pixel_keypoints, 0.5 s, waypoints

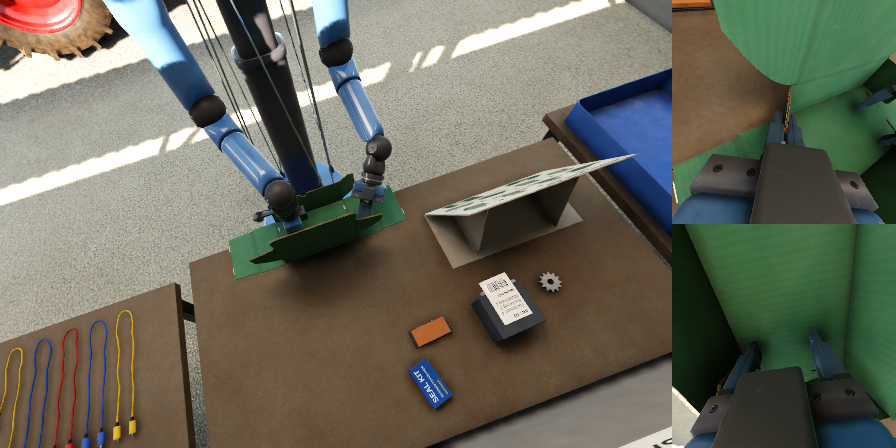R -122 23 1015, 11 44 89, 33 83 -45, 70. L 79 -4 964, -20 95 24, -96 -23 13, 6. Base. Camera 1717, -11 -44 -89

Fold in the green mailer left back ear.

R451472442463483448461522444 L532440518521496511527498511 B500500500
